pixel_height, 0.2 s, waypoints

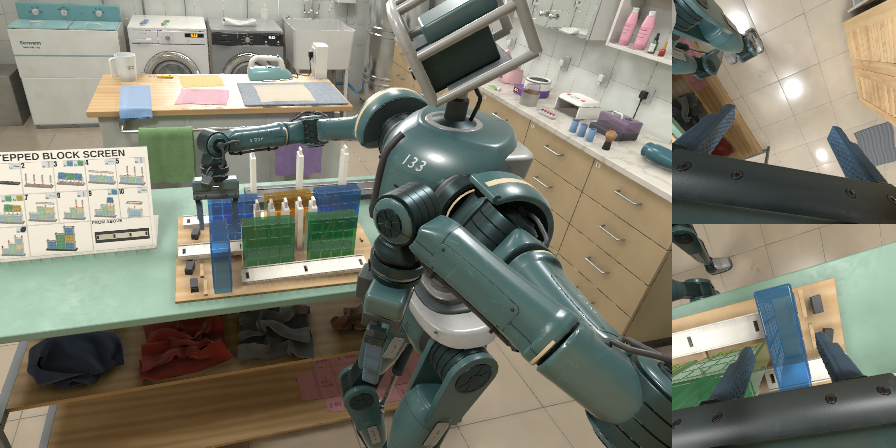R -255 671 1034, 5 98 -20, -97 0 -24, 72. L 101 482 468, 0 100 1, -35 1 -94, 110. Base. Camera 855, 4 53 85, 100 -7 0

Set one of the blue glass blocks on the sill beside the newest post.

R218224180500500500500 L383341373
